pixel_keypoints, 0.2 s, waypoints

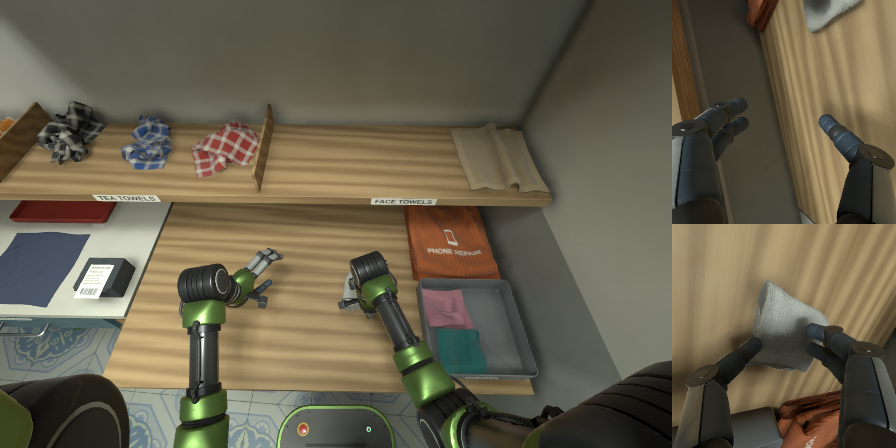R 72 221 941, -14 21 97, -35 -92 15, 47, tips 0 -33 146, 12 32 147, -12 31 146. L -174 123 826, 48 -25 84, -31 85 43, 78, tips 0 48 146, 12 -47 147, -12 -47 147. Base. Head 0 54. Camera 968, 0 -58 -81

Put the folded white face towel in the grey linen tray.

R525613495520623499518593497t500500499i500500500m500500500 L402595500431589502439543498t500500500i500500500m500500500 B500500500 E500500
